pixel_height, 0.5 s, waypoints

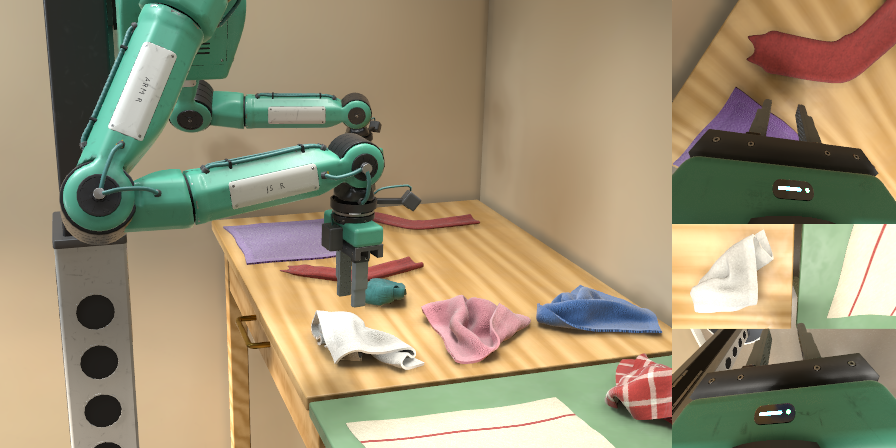R 23 549 1405, -2 100 0, 43 1 -90, 38. L 63 629 2238, 9 99 10, 77 -1 -63, 36. Base. Camera 846, 0 30 95, 100 0 0

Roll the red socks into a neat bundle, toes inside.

R350292297 L370205172500500499500 B500500500
